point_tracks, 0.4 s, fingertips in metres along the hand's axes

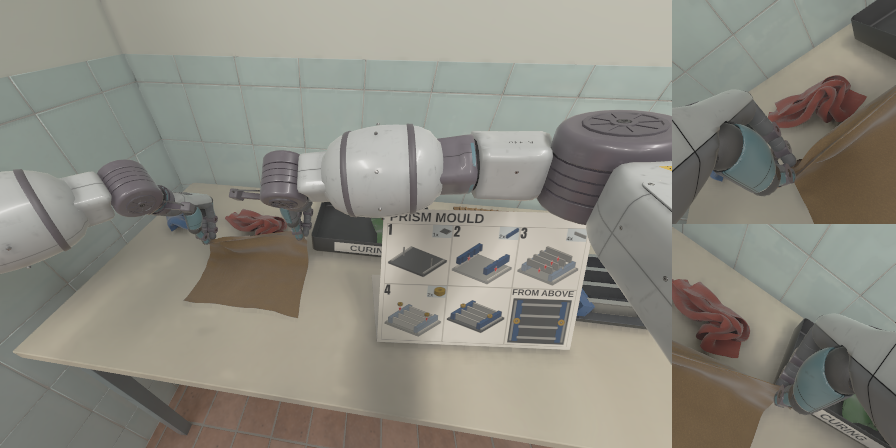R -97 18 697, 0 76 65, 12 -64 76, 0, tips 20 49 154, 25 67 156, 5 61 153. L -355 31 728, 0 77 64, -10 64 -76, 0, tips 21 -46 154, 30 -65 155, 6 -60 154. Base. Head 6 40. Camera 588, 0 -77 -64
0: (293.5, 191.5, 0.619)
1: (297.2, 232.3, 0.689)
2: (298.9, 227.3, 0.704)
3 thumb: (0.020, 0.049, 0.154)
4 index: (0.025, 0.067, 0.156)
5 middle: (0.005, 0.061, 0.153)
10: (191.3, 198.1, 0.651)
11: (204.7, 236.6, 0.721)
12: (208.2, 231.7, 0.736)
13 thumb: (0.021, -0.046, 0.154)
14 index: (0.030, -0.065, 0.155)
15 middle: (0.006, -0.060, 0.154)
base: (0.000, 0.000, 0.000)
head: (0.098, 0.699)

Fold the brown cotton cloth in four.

0: (290.2, 204.7, 0.595)
1: (294.3, 245.9, 0.664)
2: (296.2, 240.4, 0.680)
3 thumb: (0.025, 0.080, 0.141)
4 index: (0.028, 0.046, 0.146)
5 middle: (0.006, 0.054, 0.150)
10: (187.8, 205.5, 0.640)
11: (201.8, 243.9, 0.709)
12: (205.5, 238.8, 0.724)
13 thumb: (0.024, -0.076, 0.142)
14 index: (0.029, -0.047, 0.147)
15 middle: (0.007, -0.052, 0.150)
